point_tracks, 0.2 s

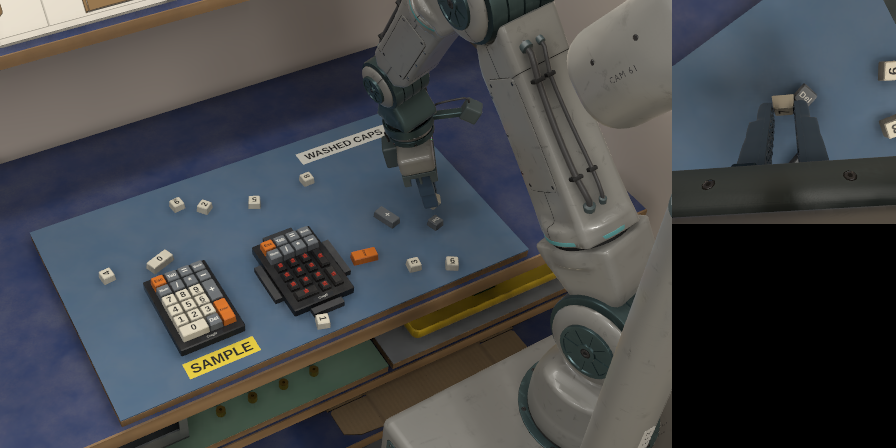R 135 -44 1506, 26 67 69, 1 72 -70, 16. Camera 1104, 3 -70 -72
0: (411.0, 131.8, 1.422)
1: (427.1, 183.9, 1.518)
2: (429.0, 201.3, 1.493)

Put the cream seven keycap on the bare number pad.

0: (414.4, 126.9, 1.421)
1: (409.8, 182.7, 1.518)
2: (412.9, 196.6, 1.498)
